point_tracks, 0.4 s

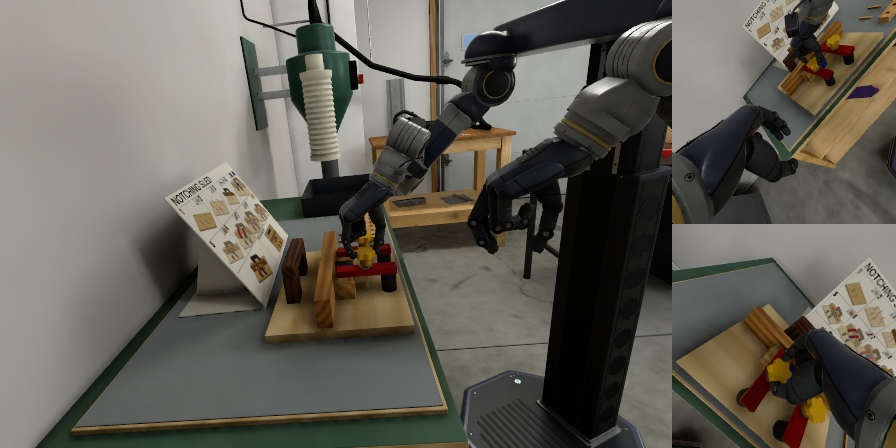R 57 54 713, 12 94 33, -97 18 -16, 20, tips 16 22 124, 15 71 126, 7 44 64, -10 41 57, -22 41 52. L 236 23 462, 10 94 33, 94 2 -35, 38, tips 15 -20 124, 24 -73 125, 7 -73 125, -10 -40 66, -21 -39 60. Base. Camera 417, -11 -94 -33
0: (357.3, 193.1, 0.674)
1: (372.2, 247.7, 0.716)
2: (353.6, 251.4, 0.710)
3: (0.016, 0.022, 0.124)
4: (0.015, 0.071, 0.126)
5: (0.007, 0.044, 0.064)
6: (-0.010, 0.041, 0.057)
7: (-0.022, 0.041, 0.052)
10: (519.4, 149.6, 0.422)
11: (537.8, 241.5, 0.452)
12: (489.0, 239.9, 0.472)
13: (0.015, -0.020, 0.124)
14: (0.024, -0.073, 0.125)
15: (0.007, -0.073, 0.125)
16: (-0.010, -0.040, 0.066)
17: (-0.021, -0.039, 0.060)
base: (0.000, 0.000, 0.000)

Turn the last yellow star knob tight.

0: (358.1, 193.0, 0.673)
1: (373.5, 250.0, 0.705)
2: (352.6, 249.1, 0.720)
3: (0.016, 0.019, 0.124)
4: (0.016, 0.075, 0.126)
5: (0.007, 0.045, 0.064)
7: (-0.021, 0.041, 0.052)
10: (519.7, 150.1, 0.422)
11: (538.3, 242.1, 0.451)
12: (489.0, 240.4, 0.472)
17: (-0.021, -0.039, 0.059)
